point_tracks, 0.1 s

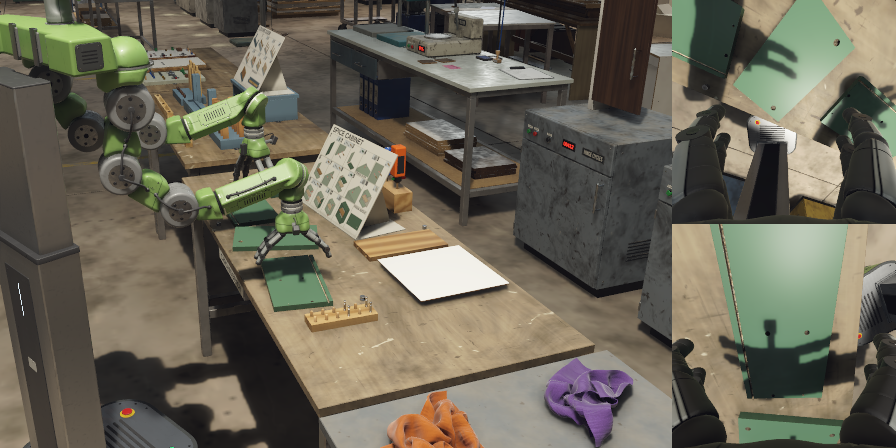R -120 100 2126, 0 92 39, -98 8 -20, 126, tips 18 -98 129, 18 98 131, -18 98 131, -18 -98 131. L -246 -124 2326, 0 92 39, 71 27 -65, 126, tips 18 74 147, 18 -74 147, -18 -74 147, -18 74 147. Base. Camera 988, 0 -92 -39
0: (291.1, 219.0, 2.079)
1: (317.7, 256.1, 2.140)
2: (266.1, 261.0, 2.111)
3: (0.018, -0.098, 0.129)
4: (0.018, 0.098, 0.131)
5: (-0.018, 0.098, 0.131)
6: (-0.018, -0.098, 0.131)
10: (253.4, 144.9, 2.280)
11: (270.5, 188.4, 2.279)
12: (239.8, 177.0, 2.373)
13: (0.018, 0.074, 0.147)
14: (0.018, -0.074, 0.147)
15: (-0.018, -0.074, 0.147)
16: (-0.018, 0.074, 0.147)
base: (0.000, 0.000, 0.000)

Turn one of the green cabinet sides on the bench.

0: (291.2, 220.8, 2.080)
1: (317.8, 257.9, 2.141)
2: (266.3, 262.8, 2.112)
3: (0.018, -0.099, 0.129)
4: (0.018, 0.099, 0.130)
5: (-0.018, 0.099, 0.130)
6: (-0.018, -0.099, 0.130)
10: (253.2, 144.9, 2.279)
11: (270.5, 188.3, 2.278)
12: (239.8, 177.0, 2.373)
